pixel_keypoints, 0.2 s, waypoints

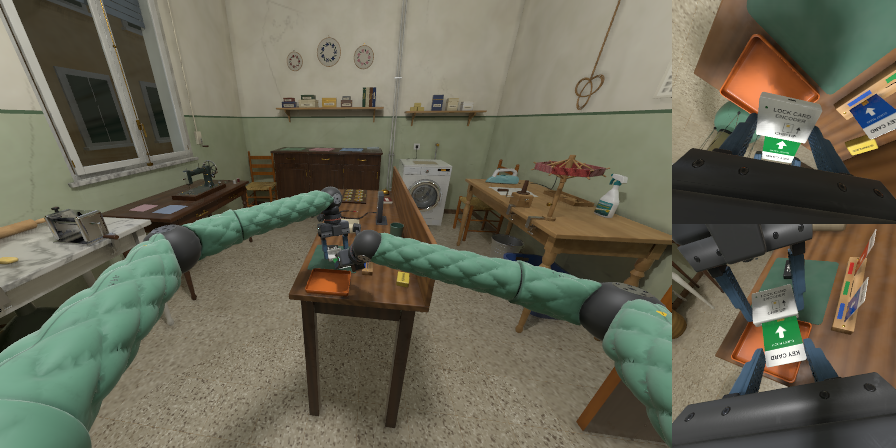R 34 140 833, -27 38 88, 93 -15 35, 53. L 0 112 897, 10 98 17, 93 -15 34, 70. Camera 1382, 0 -92 -40

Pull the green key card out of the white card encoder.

R523549476502565481519559477 L496496501509539499489545503
